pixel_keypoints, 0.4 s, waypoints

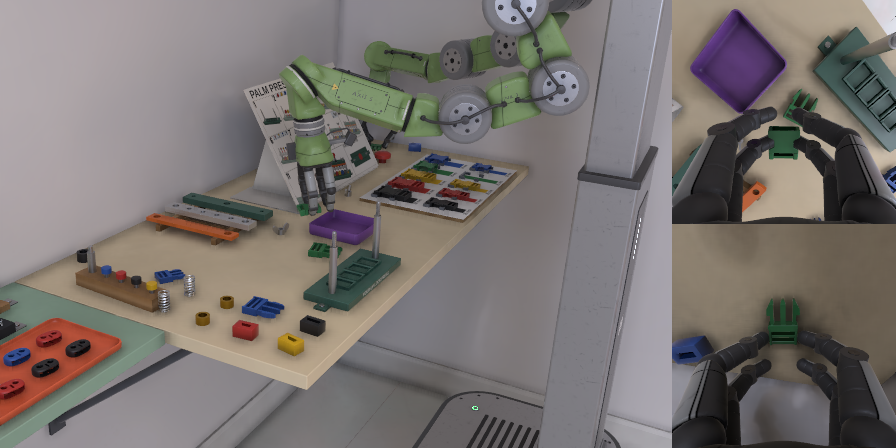R 122 -243 2351, 0 86 51, -98 -11 18, 30, tips 18 -24 147, 18 23 146, -18 23 146, -18 -24 147. L -34 -40 1614, 11 91 40, 25 36 -90, 16, tips 18 16 147, 18 -16 147, -18 -16 147, -18 17 147. Base. Camera 657, 4 -93 -37

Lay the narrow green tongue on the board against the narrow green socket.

R542310497546369497536366496t500523491i500468486m500469486r500533486 L492363562501447560496438562t500500500i500500500m500506499r500493497
